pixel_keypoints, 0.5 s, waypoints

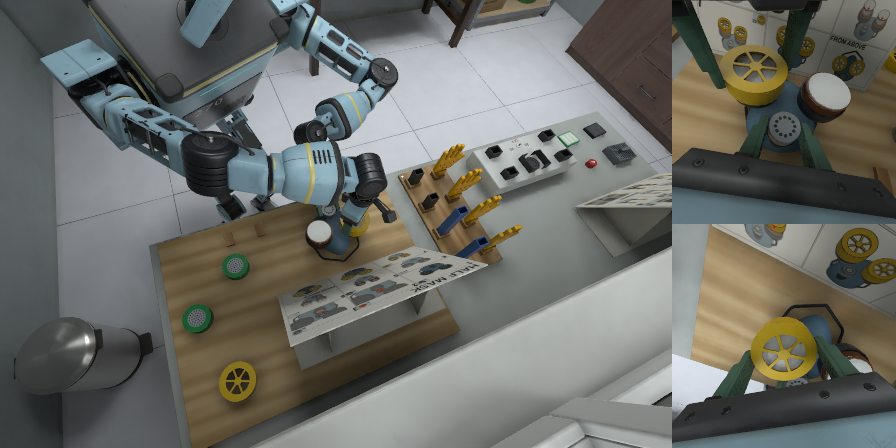R 52 -14 828, -8 43 90, -52 75 -41, 82. L -22 -42 865, 22 93 29, -93 30 -23, 42. Base. Camera 839, 8 -43 -90

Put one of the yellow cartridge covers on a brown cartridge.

R525458503534495480502490526 L481415500483480501499473498 B500500500
